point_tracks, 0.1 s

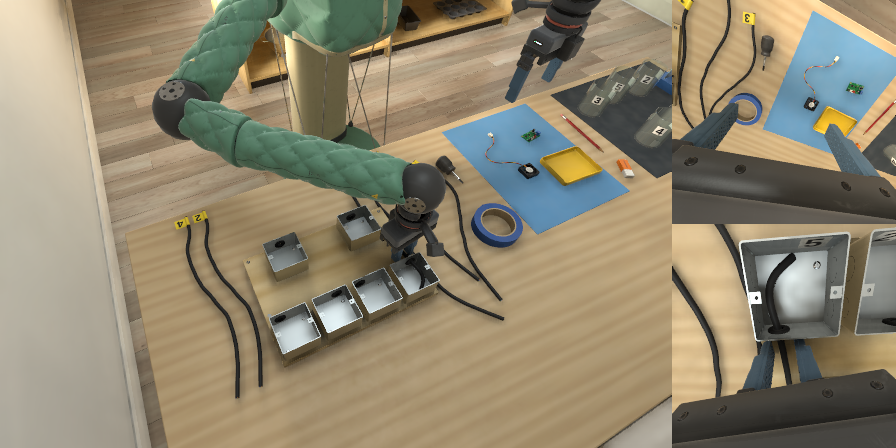R 145 63 819, 0 60 80, -82 46 -35, 26. L 399 -285 768, -2 57 82, 81 -48 35, 110. Camera 1539, 2 -57 -82
0: (410.5, 218.4, 0.723)
1: (409.4, 246.7, 0.827)
2: (393.4, 257.1, 0.811)
10: (560.0, 24.9, 0.669)
11: (549.1, 73.0, 0.791)
12: (509.5, 95.0, 0.745)

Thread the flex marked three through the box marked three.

0: (410.6, 218.4, 0.723)
1: (409.5, 246.7, 0.827)
2: (393.5, 257.1, 0.811)
10: (560.1, 24.9, 0.669)
11: (549.3, 73.1, 0.791)
12: (509.6, 95.0, 0.745)
